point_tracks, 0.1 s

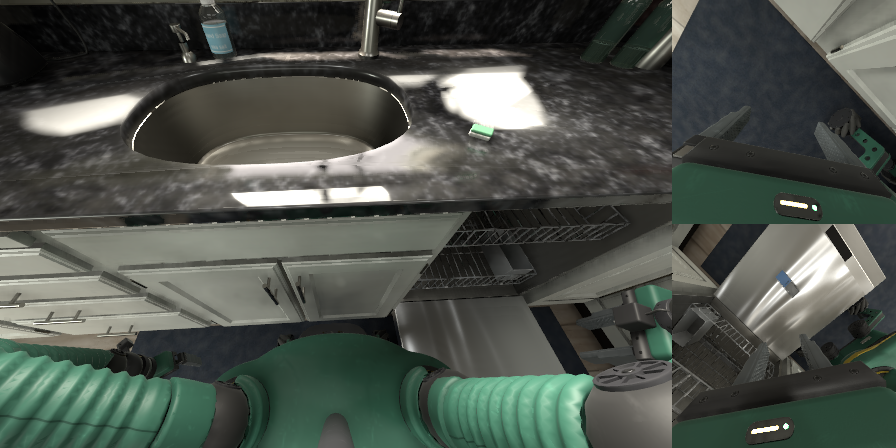R 489 223 431, 2 58 81, -44 74 -51, 54. L -480 453 676, 0 58 81, 86 -42 30, 110. Base. Camera 1157, 0 -58 -81
0: (662.3, 326.4, 0.333)
1: (586.8, 320.8, 0.450)
2: (592.0, 359.1, 0.412)
10: (148.7, 371.4, 0.578)
11: (198.2, 360.0, 0.695)
12: (152.2, 386.9, 0.656)
base: (0.000, 0.000, 0.000)

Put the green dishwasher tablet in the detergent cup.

0: (690.6, 308.2, 0.300)
1: (602.1, 308.0, 0.416)
2: (606.3, 347.0, 0.379)
